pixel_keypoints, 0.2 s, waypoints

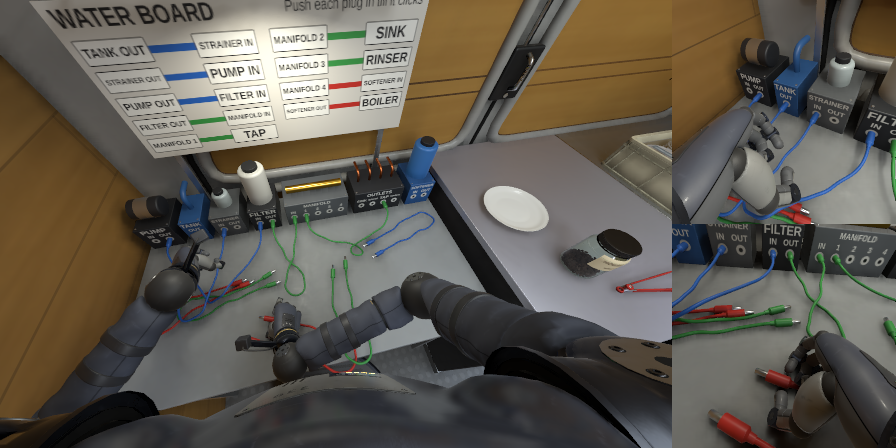R -189 285 665, -49 45 74, 14 -80 58, 14, tips 17 27 106, 17 67 107, 6 44 74, -10 40 66, -21 39 60. L -337 95 622, 24 15 96, 88 39 -28, 14, tips 17 -27 106, 17 -67 108, 7 -43 75, -10 -40 66, -22 -39 59. Base. Head -6 54. Camera 703, 0 -58 -81

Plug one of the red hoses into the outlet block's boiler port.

R449632501435648505437635497t500504501i500496501m499500500r500500500l500499499 L338549500384554498373544502t500500500i500501500m500500500r500500500l500500500 B500500500
